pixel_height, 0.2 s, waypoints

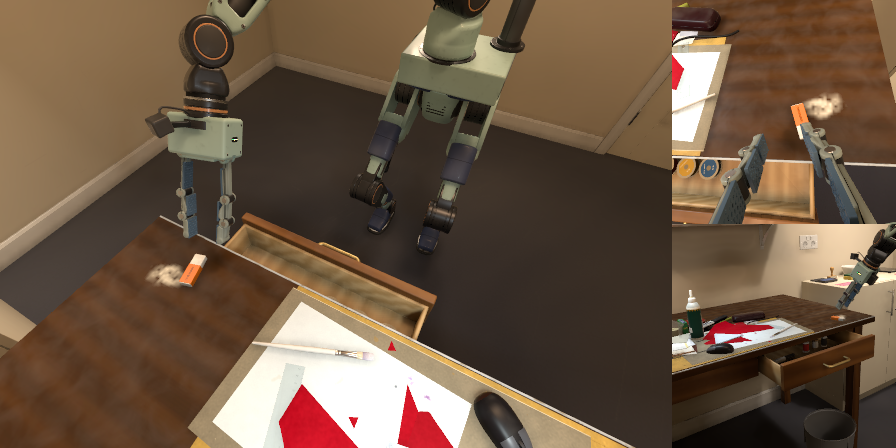R -219 443 348, -12 83 -54, -98 1 22, 47. Camera 638, 0 78 63, 100 0 0

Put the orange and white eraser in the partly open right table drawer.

R193230189496499502500
